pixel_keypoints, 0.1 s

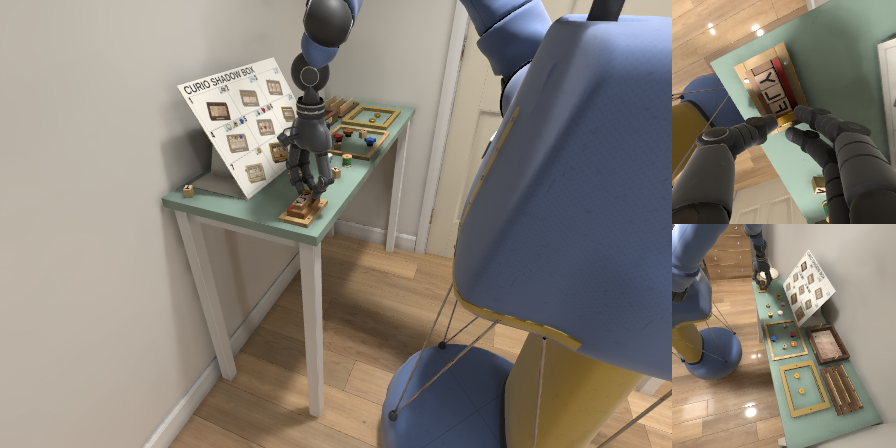R -60 -86 855, -3 82 57, -65 -45 61, 14, tips 0 -19 176, 15 22 179, -15 13 176. Base. Camera 1258, 1 -83 -56

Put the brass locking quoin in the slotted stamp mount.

R474375499480451497469440502t500495500i500504499m500505500 B500500500
